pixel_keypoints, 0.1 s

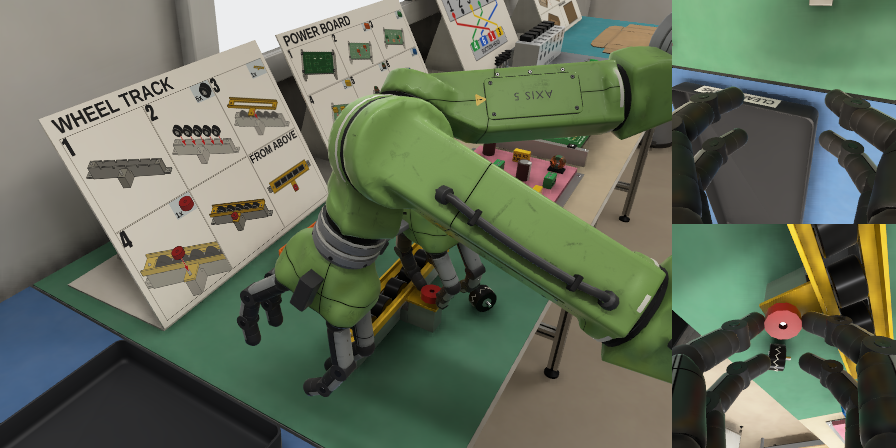R 136 75 764, 23 75 62, -53 -44 73, 26, tips 19 -21 147, 18 21 147, -18 20 146, -18 -19 147. L -42 125 599, -33 72 61, 78 57 -26, 60, tips 18 38 146, 18 -38 147, -18 -38 146, -18 38 146. Base. Camera 528, 0 -85 -52

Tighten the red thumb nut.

R591479503611596508599578492t500518492i500474488m500476489r500524489 L496564500490724499426645501t500500500i500499500m500499500r500501500 B500500500
